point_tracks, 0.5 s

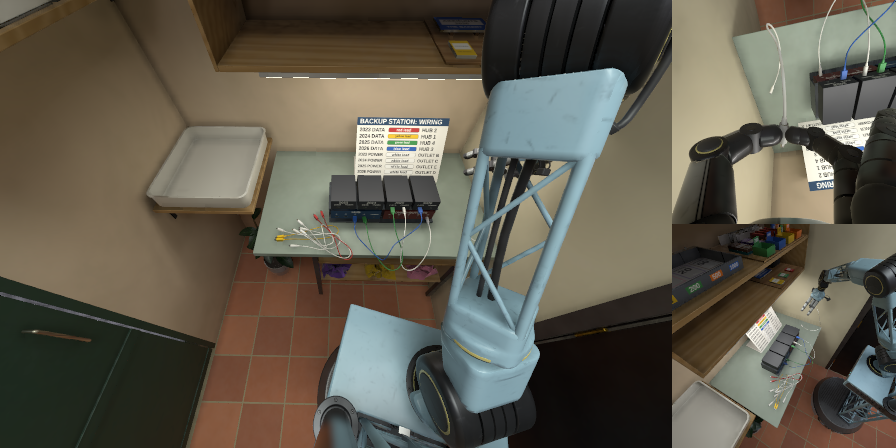R 545 -162 761, 1 38 93, -97 -22 10, 2, tips 0 -14 157, 30 121 160, 0 11 160, -30 126 155. Base. Camera 897, 0 -55 -83
0: (533.0, 147.5, 0.650)
1: (508.0, 173.3, 0.760)
2: (500.8, 172.0, 0.762)
3: (0.000, -0.014, 0.157)
4: (0.030, 0.121, 0.160)
5: (0.000, 0.011, 0.160)
6: (-0.030, 0.126, 0.155)
base: (0.000, 0.000, 0.000)

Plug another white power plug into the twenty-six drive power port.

0: (537.4, 135.0, 0.625)
1: (511.4, 164.8, 0.733)
2: (504.8, 164.7, 0.734)
3: (0.000, 0.004, 0.146)
4: (0.030, 0.126, 0.156)
5: (0.000, -0.017, 0.139)
